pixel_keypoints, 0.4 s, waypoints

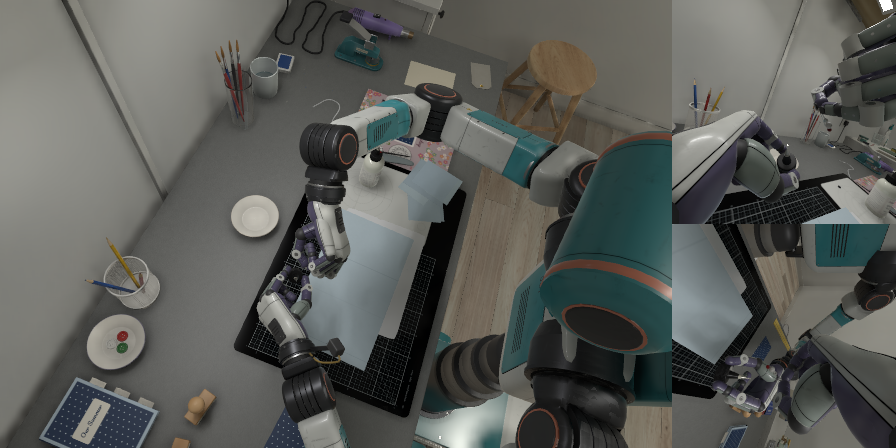R -57 82 759, -65 69 33, 70 71 -8, 0, tips 18 41 104, 20 52 102, 6 32 73, -8 29 66, -17 31 59. L -79 100 842, 24 -60 76, 84 52 15, 7, tips 16 -27 122, 16 -65 123, 7 -33 75, -8 -29 68, -17 -31 61. Camera 945, 11 -43 -89

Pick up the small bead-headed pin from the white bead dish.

R511506539462582487471592493t501503498i501496497m500500501r500500499l501500501 L436649500462580499454572501t501495499i501506499m500500500r500500499l501499501
